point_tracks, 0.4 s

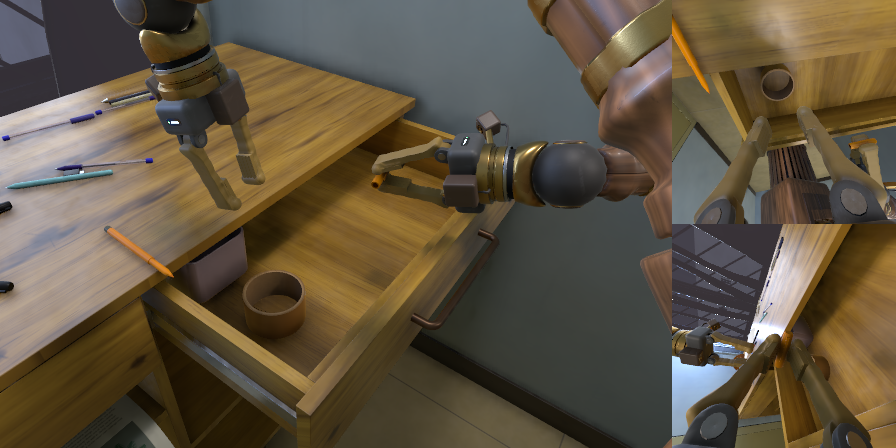R 65 -64 603, -88 -5 48, 27 77 58, 10. L -112 -46 544, 24 77 59, 44 -63 64, 34. Camera 522, 3 -78 -62
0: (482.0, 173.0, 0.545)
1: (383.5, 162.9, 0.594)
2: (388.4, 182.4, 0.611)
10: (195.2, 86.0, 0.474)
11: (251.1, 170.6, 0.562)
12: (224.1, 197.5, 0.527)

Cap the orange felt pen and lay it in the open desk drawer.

0: (502.1, 162.3, 0.567)
1: (416.4, 149.4, 0.641)
2: (418.6, 162.8, 0.651)
10: (112.3, 114.5, 0.463)
11: (160.4, 202.5, 0.551)
12: (127.7, 221.6, 0.523)
